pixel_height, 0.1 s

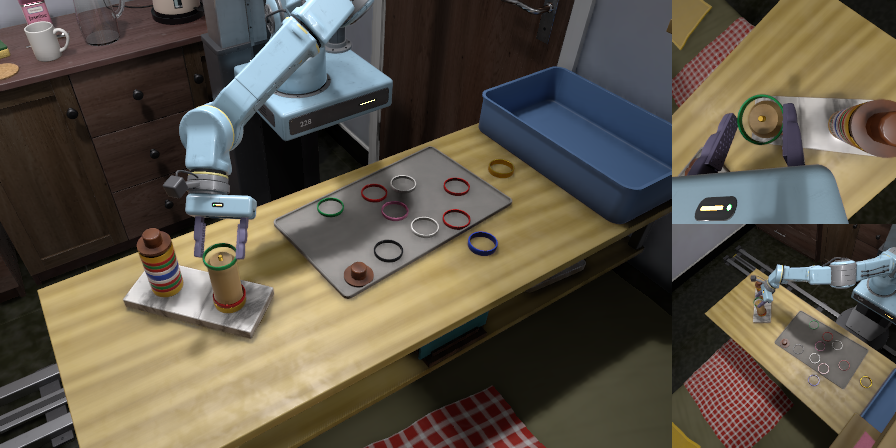R -220 634 631, -6 66 -75, -100 0 8, 54. Base. Camera 775, -1 68 74, 100 2 0

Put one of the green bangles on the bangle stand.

R203255127500500500495 B500500500
